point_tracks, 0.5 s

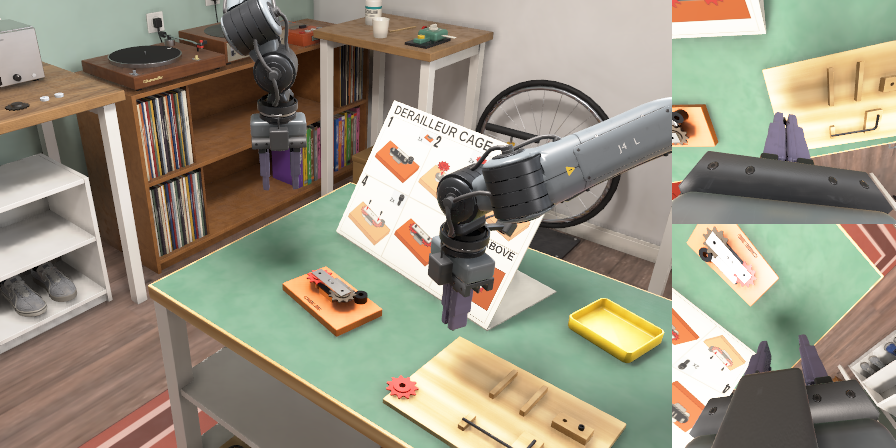R -101 -79 1195, 0 87 49, -100 4 -9, 42. L 179 141 985, -1 88 48, 41 44 -80, 6. Base. Camera 1539, 0 -87 -49
0: (277.1, 117.4, 1.137)
1: (296.6, 179.2, 1.198)
2: (262.8, 180.5, 1.192)
10: (461.8, 248.1, 0.927)
11: (458.4, 321.3, 0.975)
12: (448.8, 311.7, 0.996)
base: (0.000, 0.000, 0.000)

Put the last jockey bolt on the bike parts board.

0: (311.5, 170.2, 1.094)
1: (328.3, 228.6, 1.165)
2: (296.5, 236.2, 1.141)
10: (540.7, 293.3, 0.860)
11: (526.3, 367.9, 0.910)
12: (528.1, 358.9, 0.927)
